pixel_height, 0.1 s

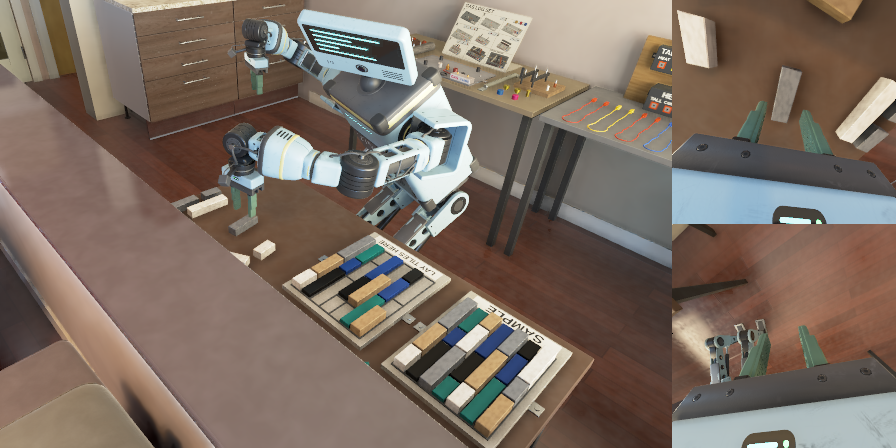R -254 676 1801, 0 100 -1, -48 1 88, 41. L -210 780 1160, 0 100 0, -81 0 59, 47. Base. Camera 842, 3 58 82, 100 -6 0

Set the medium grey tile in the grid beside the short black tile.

R256088166 L243211052
